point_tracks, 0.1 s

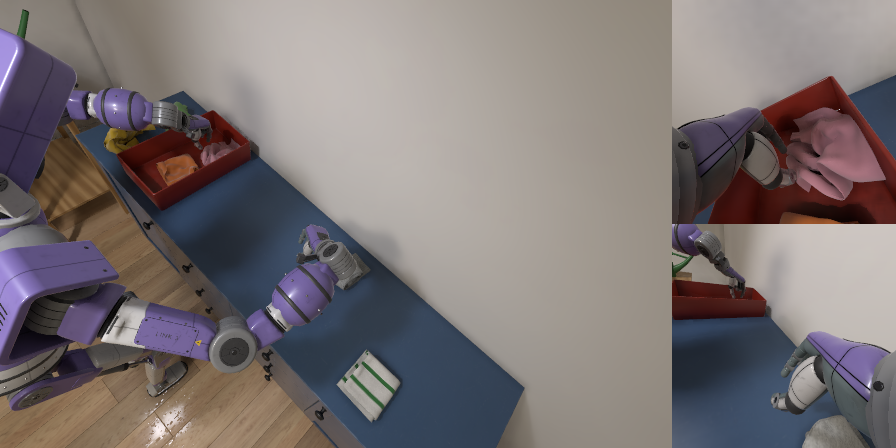R -102 69 970, -49 40 77, 0 -89 46, 16, tips 15 25 124, 15 69 125, 6 44 74, -10 40 66. L -482 -297 1208, -14 50 85, -44 74 -51, 16, tips 15 -25 125, 15 -68 125, 6 -44 74, -10 -40 66. Base. Camera 1000, 16 -53 -83
0: (318.5, 231.0, 0.877)
1: (299.9, 252.3, 0.962)
2: (300.5, 241.0, 0.978)
3: (0.015, 0.025, 0.124)
4: (0.015, 0.069, 0.125)
5: (0.006, 0.044, 0.074)
6: (-0.010, 0.040, 0.066)
10: (196.3, 116.1, 1.105)
11: (200.1, 144.7, 1.198)
12: (206.4, 138.7, 1.217)
13: (0.015, -0.025, 0.125)
14: (0.015, -0.068, 0.125)
15: (0.006, -0.044, 0.074)
16: (-0.010, -0.040, 0.066)
base: (0.000, 0.000, 0.000)

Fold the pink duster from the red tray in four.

0: (318.6, 231.0, 0.877)
1: (299.9, 252.4, 0.962)
2: (300.5, 241.0, 0.979)
4: (0.015, 0.068, 0.125)
5: (0.006, 0.044, 0.075)
10: (196.8, 117.8, 1.112)
11: (200.7, 146.0, 1.205)
12: (206.8, 139.9, 1.223)
